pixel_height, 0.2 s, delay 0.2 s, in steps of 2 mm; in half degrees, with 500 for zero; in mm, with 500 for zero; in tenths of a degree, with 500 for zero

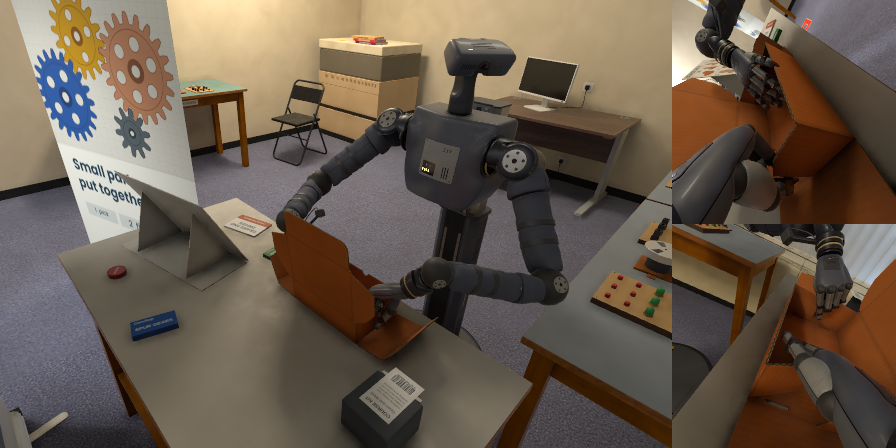R -4 751 983, 23 96 13, 62 -5 -79, 20, tips 59 103 74, 26 140 101, 4 135 117, -15 136 108, -40 123 85. L 124 727 779, -30 91 -28, 76 5 -64, 0, tips 10 -37 124, 17 -48 124, 7 -45 62, -10 -43 54, -22 -42 51. Base. Camera 1559, 1 49 87, 100 -3 0

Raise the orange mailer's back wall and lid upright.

R326282398503500499499t498501501i500503496m500498501r500499500l500500500 L374324412504500496500t500501500i500499500m500500501r500500502l501500500 B500500500
